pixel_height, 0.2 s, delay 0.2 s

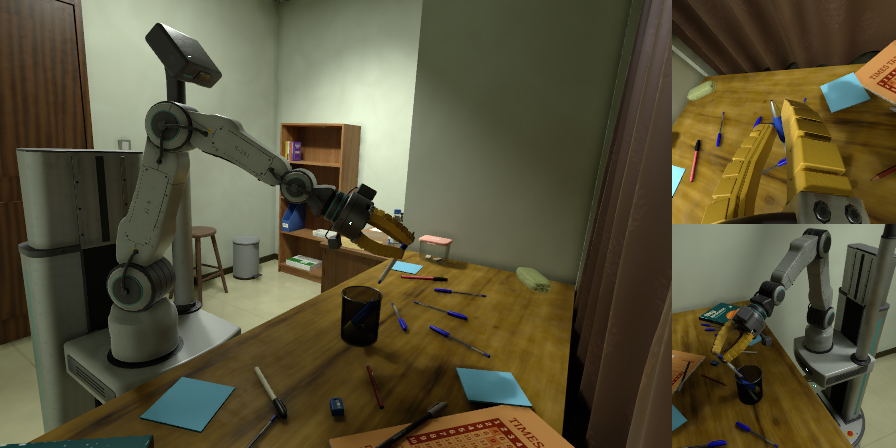R 149 187 707, 90 44 -7, -15 15 -98, 17. Camera 403, 1 21 98, 100 -5 0

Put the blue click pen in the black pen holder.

R395258184499499500496
